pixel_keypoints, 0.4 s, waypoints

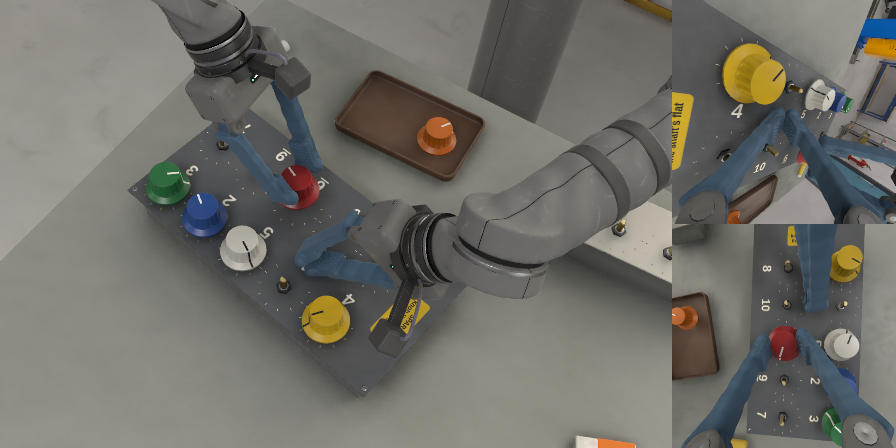R -45 -52 856, 35 66 67, -52 73 -45, 33. L -24 35 853, -66 7 75, -60 -65 -46, 0. Camera 815, 3 -51 -86

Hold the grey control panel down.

R410306507461422498452442516 L552548518470549518482565517
